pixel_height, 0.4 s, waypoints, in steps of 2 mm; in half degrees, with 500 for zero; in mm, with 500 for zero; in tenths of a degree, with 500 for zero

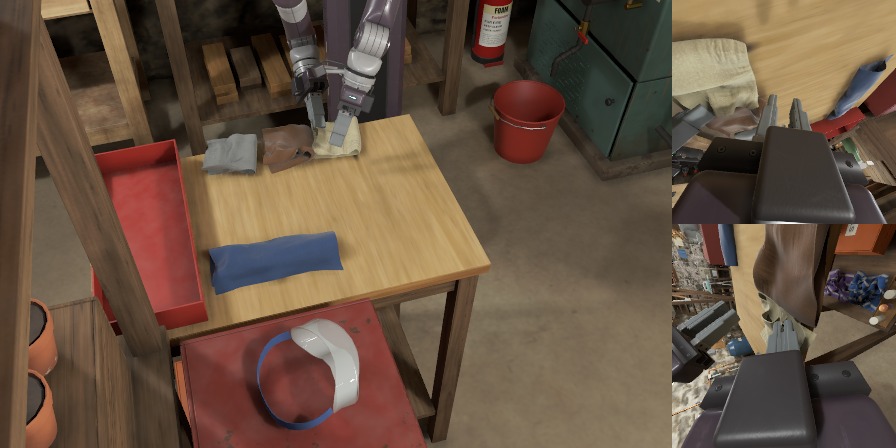R -71 1050 1285, 17 50 -85, -39 82 41, 3. L -25 996 1169, -35 86 -37, -3 -41 -91, 21. Base. Camera 1874, -2 74 68, 100 3 0

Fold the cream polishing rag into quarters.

R317122413505504494511 L336137439500500500500 B500500500
